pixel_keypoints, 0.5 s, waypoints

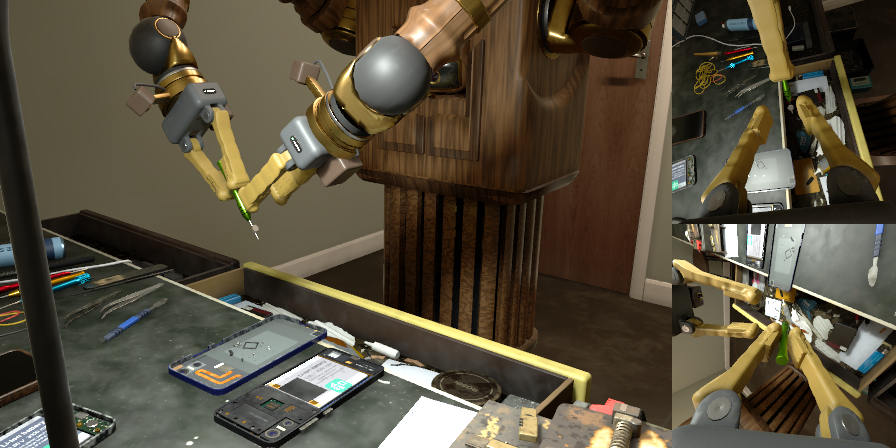R -126 -48 763, 48 85 -21, -57 48 67, 8. L -78 -36 718, -62 49 61, 60 -20 77, 32. Camera 296, 0 -96 -27

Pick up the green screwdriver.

R365257454392395471383403466 L547389485463472451445489417
